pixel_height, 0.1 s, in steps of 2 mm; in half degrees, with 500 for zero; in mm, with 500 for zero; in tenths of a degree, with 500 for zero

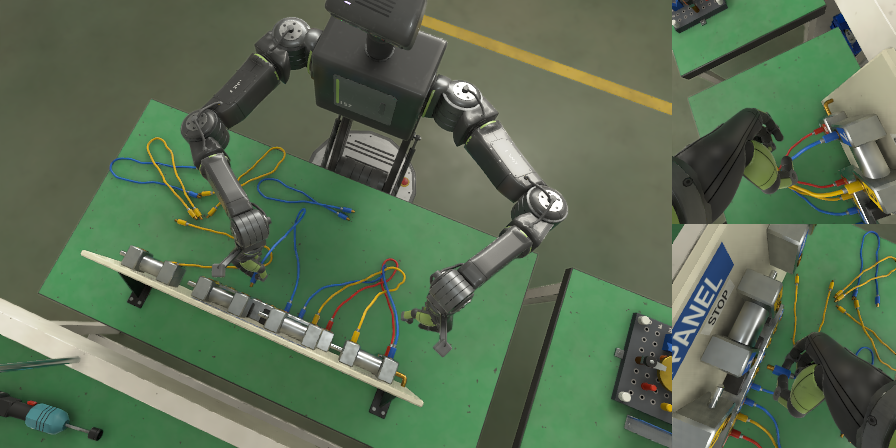R -192 1070 125, 36 78 -51, -75 57 33, 2, tips 18 34 106, 19 57 108, 7 45 62, -10 43 55, -23 42 50. L 177 1028 16, -60 80 -5, -77 -57 28, 15, tips 17 -26 106, 17 -68 107, 6 -44 74, -10 -41 66, -21 -39 59. Base. Camera 2110, 0 97 24, 100 0 0

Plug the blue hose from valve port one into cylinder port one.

R254282521501501500498t501510495i502490494m500501500r500500500l500500500 L411322541500500500499t500500500i500500500m499500500r500500499l500500500 B500500500
